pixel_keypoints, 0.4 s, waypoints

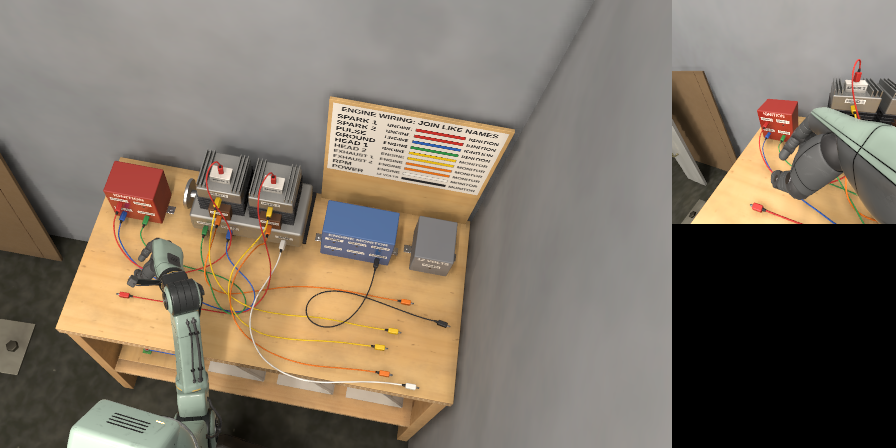R -486 103 1643, -67 26 70, 14 -87 46, 9, tips 20 36 148, 21 76 150, 8 52 89, -13 49 80. Base. Camera 1746, 6 -44 -90

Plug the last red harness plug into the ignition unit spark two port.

R314593572292615569296600569t500500500i500500500m500500500r500500500 B500500500
